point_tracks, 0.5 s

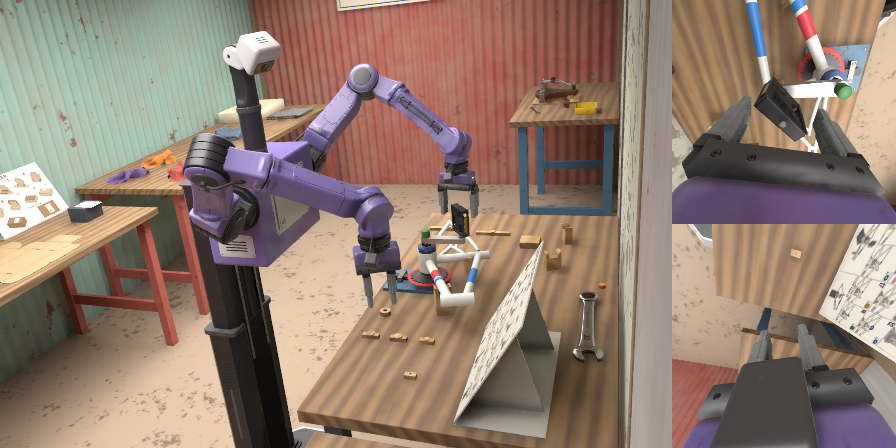R 99 162 1380, 13 93 35, 99 -14 0, 39. L 367 -39 1894, 12 93 35, -80 -12 59, 87. Base. Camera 933, -13 -93 -35
0: (374.5, 247.0, 1.337)
1: (367.0, 299.4, 1.380)
2: (394.1, 295.5, 1.380)
10: (455.9, 171.5, 1.852)
11: (442.0, 208.2, 1.926)
12: (475.0, 211.9, 1.863)
base: (0.000, 0.000, 0.000)

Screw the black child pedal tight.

10: (455.8, 171.3, 1.852)
11: (441.6, 213.5, 1.883)
12: (474.7, 206.2, 1.905)
